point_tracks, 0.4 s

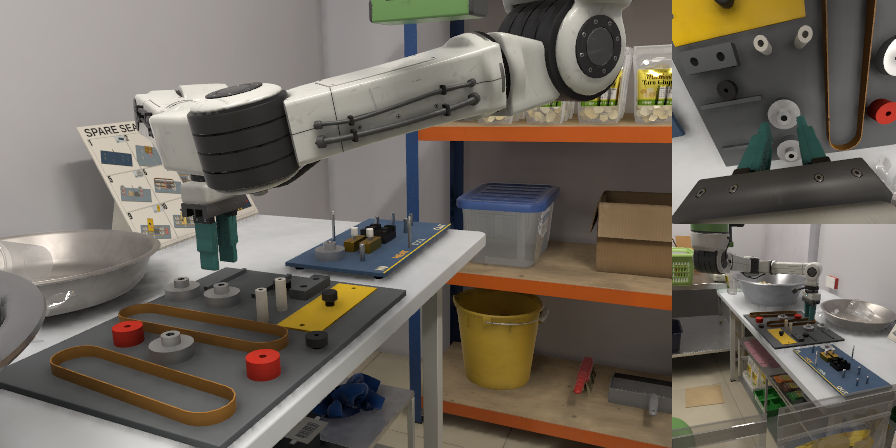R -180 52 975, 4 97 23, -46 22 -86, 36. Base. Camera 348, -4 -97 -23
0: (211.6, 179.7, 0.947)
1: (229.0, 252.1, 0.999)
2: (206.7, 261.8, 0.951)
base: (0.000, 0.000, 0.000)

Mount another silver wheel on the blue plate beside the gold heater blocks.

0: (212.5, 191.0, 0.951)
1: (229.8, 262.6, 1.003)
2: (207.6, 272.7, 0.955)
